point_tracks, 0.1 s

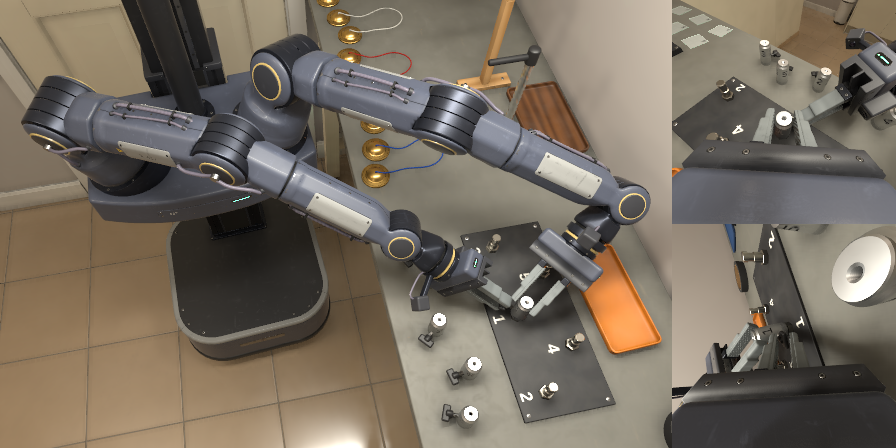R 289 136 989, 81 53 25, -45 29 84, 16. L 327 133 955, -60 77 23, -68 -63 37, 27. Camera 976, -2 -49 -87
0: (446.9, 265.6, 0.959)
1: (505.6, 298.1, 0.974)
2: (491.3, 301.7, 1.004)
10: (575.0, 247.7, 0.928)
11: (515.4, 291.7, 0.963)
12: (537.5, 310.5, 0.946)

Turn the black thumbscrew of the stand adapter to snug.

0: (446.6, 265.6, 0.958)
1: (505.5, 299.7, 0.971)
2: (490.8, 299.9, 1.007)
10: (573.9, 248.8, 0.930)
11: (520.7, 297.9, 0.962)
12: (530.1, 305.9, 0.955)
